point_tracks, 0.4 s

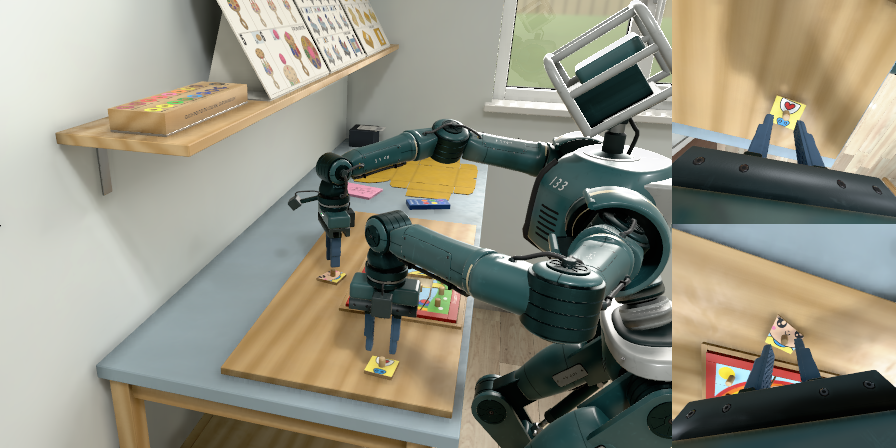R -7 77 1300, -1 93 37, -24 -36 90, 30. L 78 205 988, -3 92 38, 98 11 -19, 30. Base. Camera 1409, 2 -93 -38
0: (332.6, 207.0, 1.256)
1: (334.7, 261.7, 1.278)
2: (329.5, 252.6, 1.322)
10: (384.7, 280.6, 0.943)
11: (394.9, 344.9, 0.983)
12: (366.2, 340.6, 0.993)
base: (0.000, 0.000, 0.000)

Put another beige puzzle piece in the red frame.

0: (332.6, 217.7, 1.265)
1: (334.7, 271.8, 1.287)
2: (329.6, 262.4, 1.332)
